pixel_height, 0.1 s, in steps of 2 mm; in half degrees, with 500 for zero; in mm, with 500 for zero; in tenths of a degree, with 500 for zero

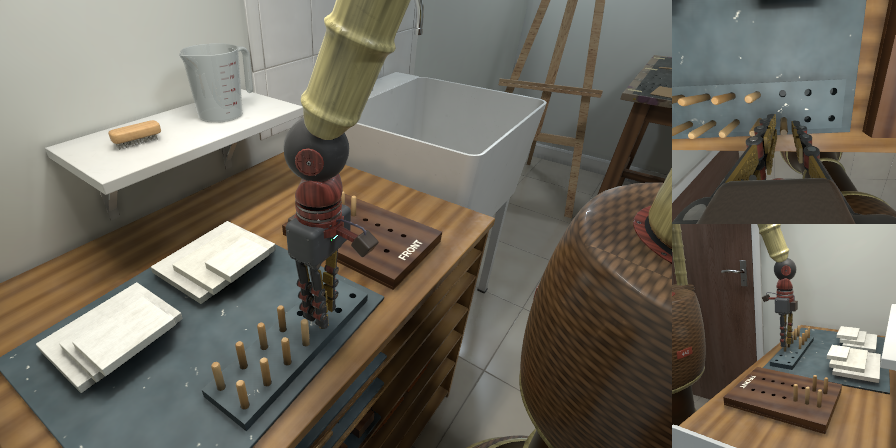R -25 497 488, 0 100 0, 59 0 81, 24. Base. Camera 1310, 0 56 83, 100 1 0

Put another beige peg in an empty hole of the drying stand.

R322305407500500500476 B500500500
